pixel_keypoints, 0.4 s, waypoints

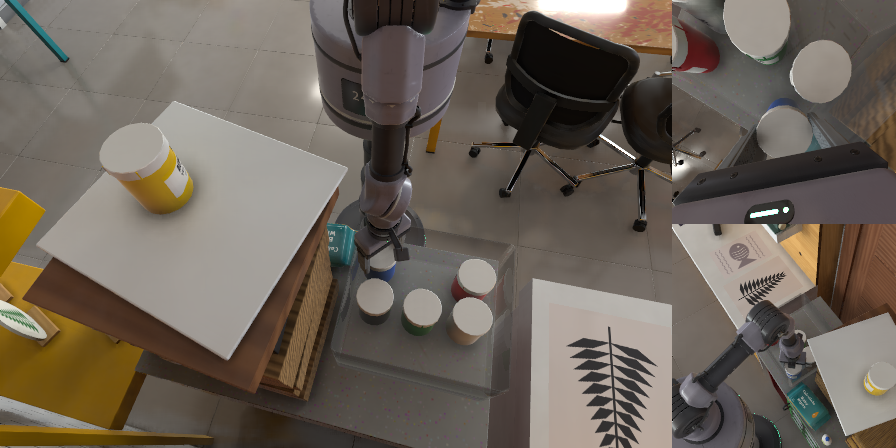R 103 75 912, 7 48 87, -82 53 -22, 80. Camera 1841, -7 -48 -87

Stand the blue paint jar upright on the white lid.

R576459312586488340554530332
